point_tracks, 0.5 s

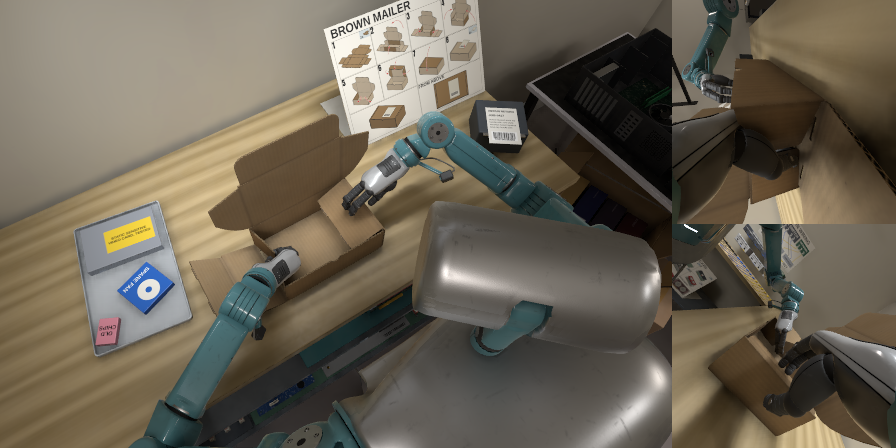R 59 -42 987, -36 53 76, -76 31 -57, 46, tips 15 17 124, 21 79 126, 4 77 126. L -137 73 986, -37 -18 91, -85 47 -25, 0, tips 18 -39 123, 22 -51 126, 7 -49 124. Base. Camera 913, -1 -49 -87
0: (385.8, 170.0, 0.895)
1: (372.1, 199.8, 1.006)
2: (350.5, 208.2, 0.968)
3: (0.015, 0.017, 0.124)
4: (0.021, 0.079, 0.126)
5: (0.004, 0.077, 0.126)
10: (287.6, 271.1, 0.877)
11: (268.8, 258.1, 0.984)
12: (276.8, 253.7, 0.989)
13: (0.018, -0.039, 0.123)
14: (0.022, -0.051, 0.126)
15: (0.007, -0.049, 0.124)
base: (0.000, 0.000, 0.000)

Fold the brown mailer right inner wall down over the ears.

0: (368.0, 182.9, 0.897)
1: (371.4, 202.5, 1.016)
2: (348.3, 215.2, 0.998)
4: (0.021, 0.076, 0.126)
5: (0.004, 0.075, 0.125)
10: (288.0, 271.8, 0.880)
11: (269.6, 258.9, 0.987)
12: (277.5, 254.6, 0.992)
13: (0.024, -0.075, 0.102)
14: (0.017, -0.023, 0.110)
15: (0.005, -0.039, 0.118)
